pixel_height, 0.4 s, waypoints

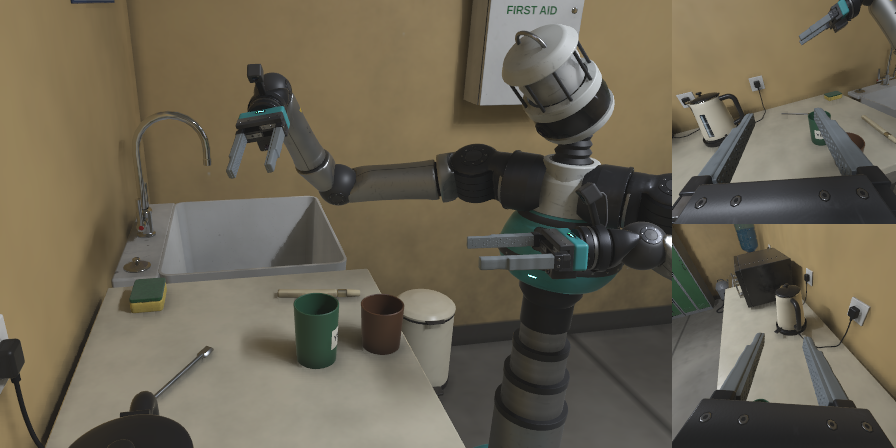R -130 239 840, -6 37 -93, -97 21 15, 51. L 215 336 740, -100 7 3, 4 9 100, 80. Camera 598, 0 37 93, 100 -1 0

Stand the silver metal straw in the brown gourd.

R188251235536513515490 L480251262
